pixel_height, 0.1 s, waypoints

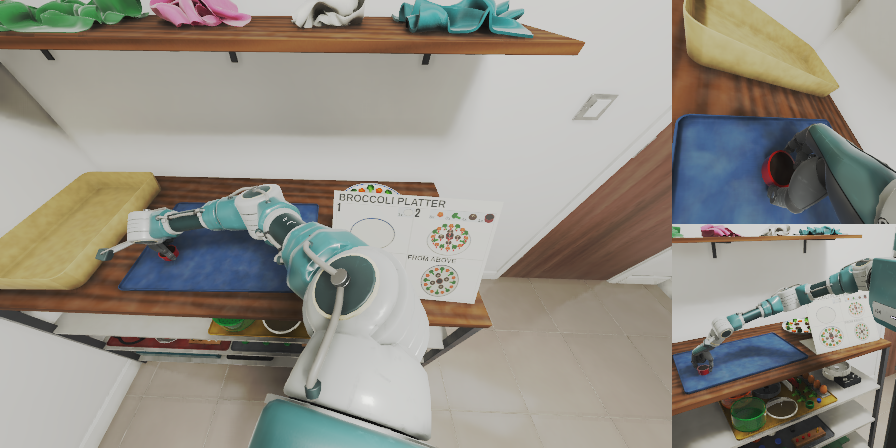R -549 611 423, 1 100 2, -73 -1 68, 28, tips 15 17 124, 15 77 125, 6 44 70, -10 40 62, -21 39 56. Base. Head -76 48. Camera 639, 0 75 67, 100 0 0

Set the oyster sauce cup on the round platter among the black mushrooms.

R168251028500501500486t501512498i501488498m500500499r500500499l501500499 B499500500 E502500
